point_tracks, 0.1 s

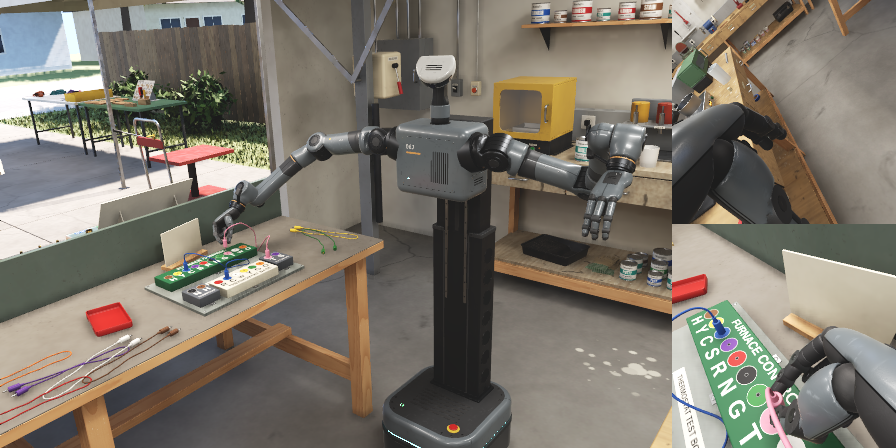R -426 64 2281, 19 91 -38, -96 25 9, 1, tips 14 36 123, 25 60 125, 6 45 63, -14 43 56. L 644 4 1452, 6 94 33, 67 -28 69, 96, tips 17 13 122, 29 -106 123, 6 -107 125, -18 -107 121. Base. Camera 879, -6 -94 -33
0: (220.3, 211.7, 2.326)
1: (226.7, 239.1, 2.280)
2: (221.6, 240.4, 2.282)
3: (0.014, 0.036, 0.123)
4: (0.025, 0.060, 0.125)
5: (0.006, 0.045, 0.063)
6: (-0.014, 0.043, 0.056)
10: (602.9, 176.9, 1.412)
11: (606.8, 217.9, 1.491)
12: (589.6, 231.4, 1.412)
13: (0.017, 0.013, 0.122)
14: (0.029, -0.106, 0.123)
15: (0.006, -0.107, 0.125)
16: (-0.018, -0.107, 0.121)
base: (0.000, 0.000, 0.000)

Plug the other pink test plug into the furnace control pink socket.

0: (220.7, 211.8, 2.321)
1: (227.3, 239.5, 2.277)
2: (222.4, 240.8, 2.279)
3: (0.016, 0.043, 0.122)
4: (0.025, 0.053, 0.122)
10: (603.0, 176.9, 1.412)
11: (606.9, 217.9, 1.491)
12: (589.7, 231.4, 1.412)
